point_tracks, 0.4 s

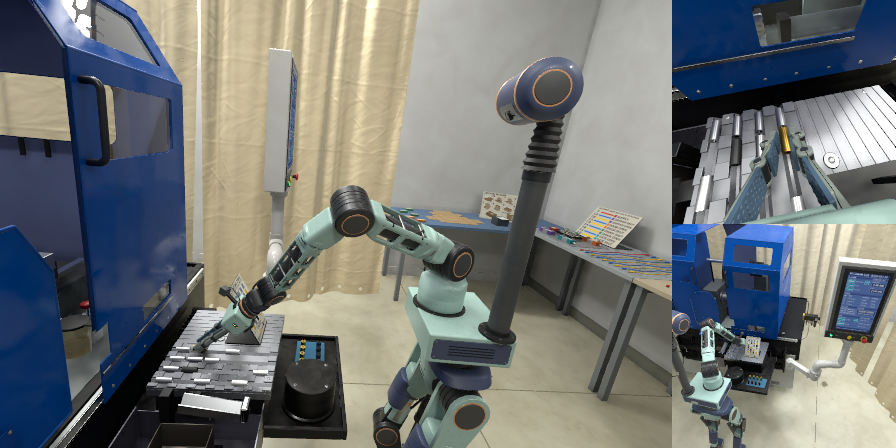R -397 353 989, -77 60 21, -4 -37 93, 16. Base. Camera 1514, 9 -96 -26
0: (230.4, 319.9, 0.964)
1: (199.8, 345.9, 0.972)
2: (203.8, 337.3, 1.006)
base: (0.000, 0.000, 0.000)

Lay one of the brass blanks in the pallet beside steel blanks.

0: (230.3, 322.5, 0.966)
1: (198.8, 350.0, 0.968)
2: (204.4, 338.2, 1.014)
